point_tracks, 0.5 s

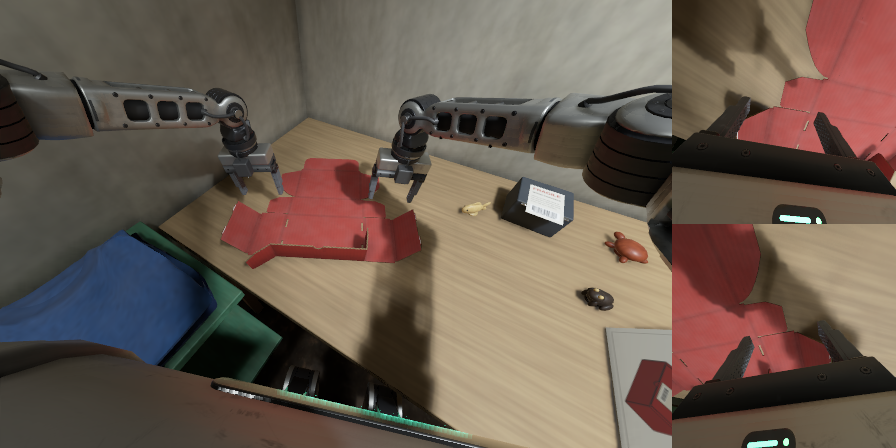R 142 -75 580, -7 62 78, 100 10 1, 90. L -196 -92 593, 7 63 78, 100 1 -10, 90. Base. Head 10 52. Camera 479, 0 -62 -79
0: (404.1, 154.5, 0.486)
1: (368.6, 192.1, 0.580)
2: (410.7, 196.4, 0.581)
10: (243.1, 148.1, 0.499)
11: (281.0, 188.1, 0.587)
12: (241.0, 188.4, 0.598)
base: (0.000, 0.000, 0.000)
head: (0.180, 0.906)

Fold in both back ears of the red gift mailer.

0: (401.1, 162.6, 0.507)
1: (367.2, 197.3, 0.601)
2: (407.9, 201.4, 0.602)
10: (246.7, 155.9, 0.520)
11: (282.8, 193.2, 0.608)
12: (244.2, 193.4, 0.619)
